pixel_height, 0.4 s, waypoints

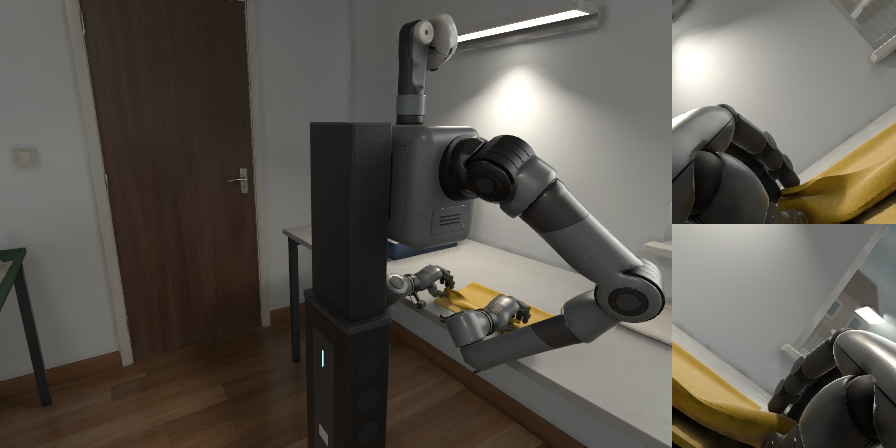R 471 518 947, 62 67 40, 56 -74 36, 16, tips 17 31 124, 25 63 125, 6 63 124, -14 62 121. L 352 519 1148, 64 65 40, -55 76 -36, 16, tips 17 -31 123, 25 -63 124, 6 -63 124, -14 -64 121. Base. Camera 561, 0 26 97, 100 0 0

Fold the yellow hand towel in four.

R511318046500500500514t500490500i501509500m500510500r499510500 L446286047500500500516t500510500i501490500m500490500r499490500 B500500500
